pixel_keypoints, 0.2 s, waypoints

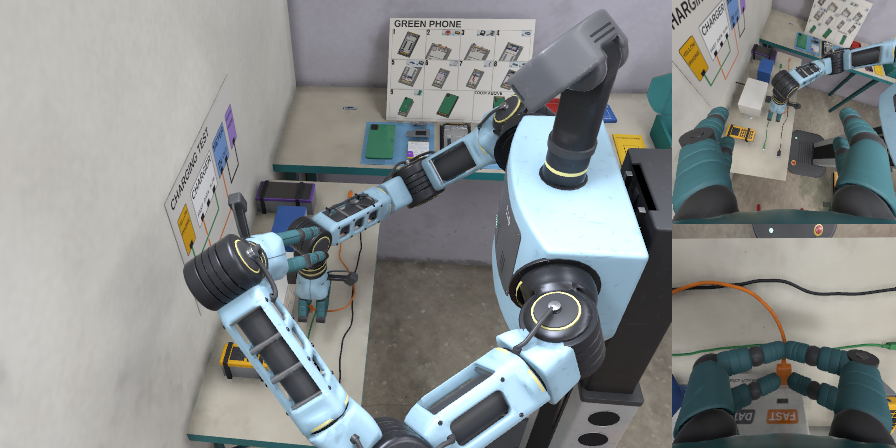R -42 187 1300, 4 72 69, -12 69 -71, 0, tips 19 -5 108, 19 6 108, -19 11 109, -19 -11 109. L -93 44 899, 15 -5 99, 96 -22 -16, 112, tips 19 66 131, 19 -66 131, -19 -66 131, -19 66 131. Base. Camera 1077, -5 -72 -69

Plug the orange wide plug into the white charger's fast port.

R471570502t500512489i500482482m500480482r500520482 L413556500479529500396556500r500500500 B500500500
